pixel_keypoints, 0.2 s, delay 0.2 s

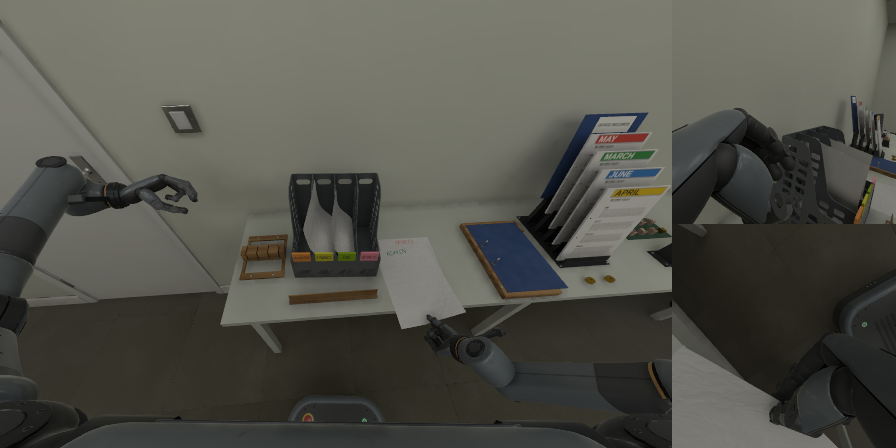R 302 310 712, -30 -40 87, 12 89 45, 0, tips 16 39 124, 24 51 125, 6 44 74, -13 40 66. L -401 -56 601, 80 51 31, -44 86 -25, 22, tips 16 -27 123, 25 -66 124, 6 -66 125, -13 -40 66. Base. Head 1 48. Camera 740, 0 -67 -74

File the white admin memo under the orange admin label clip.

R622694496593639498593646497t502516494i499485494m500500495r500500495 L303430500345479499357456502t500500500i500500500m500500500r500500500 B500500500
